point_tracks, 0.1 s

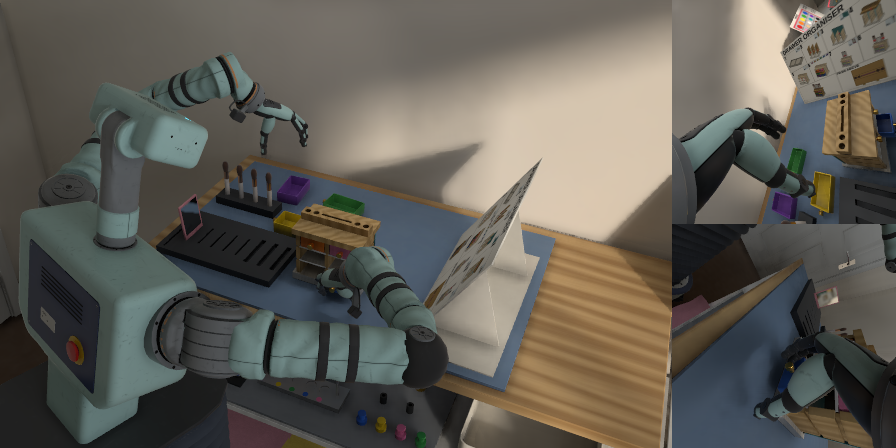R 9 156 1480, 19 55 81, -85 -32 42, 68, tips 13 -1 104, 18 79 105, 3 80 105. L -111 -166 1466, 6 80 60, -94 25 -23, 74, tips 13 4 104, 18 -82 105, 3 -83 105. Base. Camera 1799, 2 -82 -58
0: (327.8, 268.1, 1.383)
1: (356.9, 303.8, 1.462)
2: (321.8, 288.6, 1.499)
3: (0.013, -0.001, 0.104)
4: (0.018, 0.079, 0.105)
5: (0.003, 0.080, 0.105)
10: (276.3, 92.9, 1.394)
11: (261.3, 149.6, 1.455)
12: (303.8, 139.7, 1.477)
13: (0.013, 0.004, 0.104)
14: (0.018, -0.082, 0.105)
15: (0.003, -0.083, 0.105)
base: (0.000, 0.000, 0.000)

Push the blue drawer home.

0: (330.1, 263.5, 1.400)
1: (360.4, 297.4, 1.479)
2: (326.2, 282.2, 1.518)
10: (276.3, 92.9, 1.395)
11: (261.3, 149.6, 1.455)
12: (303.9, 139.7, 1.477)
